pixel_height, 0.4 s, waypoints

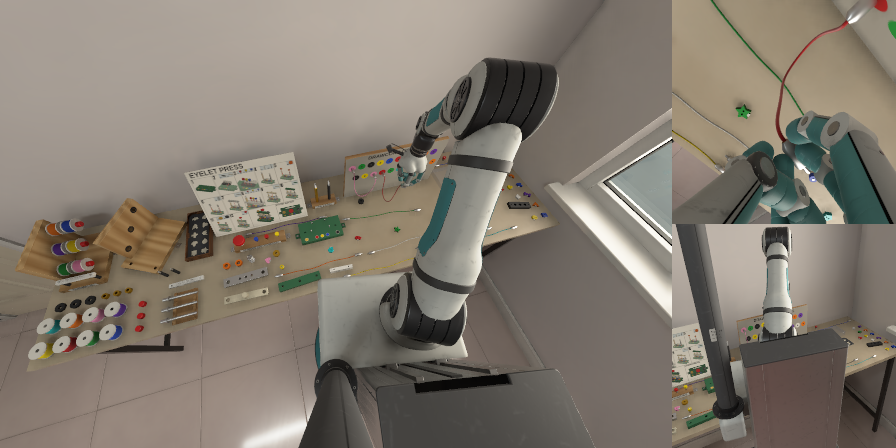R 273 709 587, -8 100 -5, 99 8 12, 25, tips 0 28 100, 15 -5 146, 11 12 147, -10 13 147, -15 -5 146. Base. Camera 917, 0 88 48, 100 0 0

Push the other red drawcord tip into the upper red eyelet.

R406168256502445494485t500500500i501500500m490499496r510499496l500500500 B500500500
